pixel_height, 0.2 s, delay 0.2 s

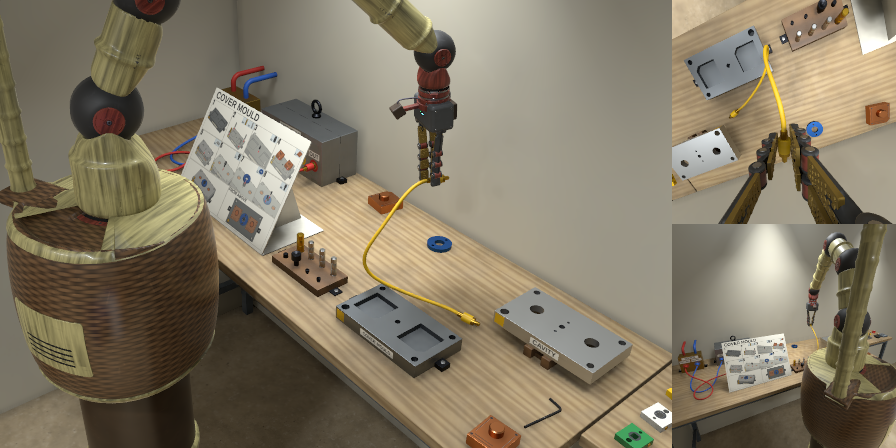R 226 783 1478, 7 100 1, -33 1 94, 18. Base. Camera 1058, 1 53 85, 100 -2 0

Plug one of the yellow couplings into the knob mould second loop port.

R408141295500428500482 B500500500
